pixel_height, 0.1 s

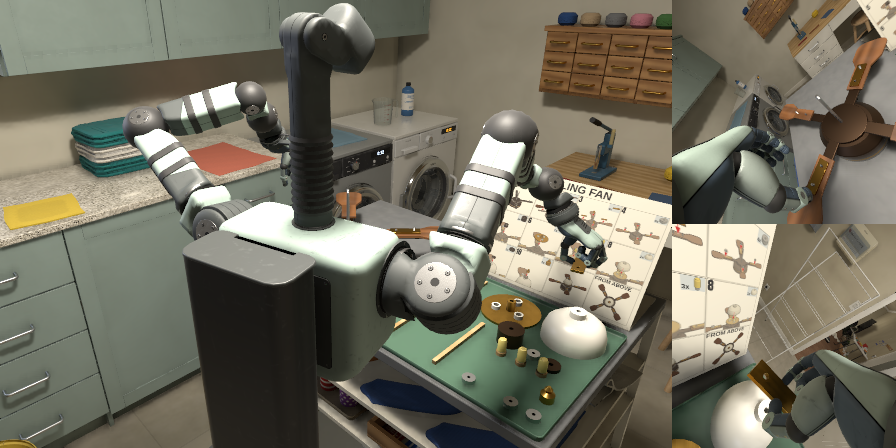R 523 547 953, 0 100 1, 84 1 -54, 13, tips 13 21 91, 14 55 92, 5 38 53, -8 36 47. L -120 429 1217, 0 100 0, -39 0 -92, 48, tips 13 -9 104, 17 -70 106, 4 -70 105, -10 -71 103. Base. Camera 712, -1 42 91, 100 1 0

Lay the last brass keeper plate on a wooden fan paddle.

R579265165500500500487t500512494i503486492m500500500r500500500 L290177283500500500501t500500500i501500499m500499501r500500500 B521555553
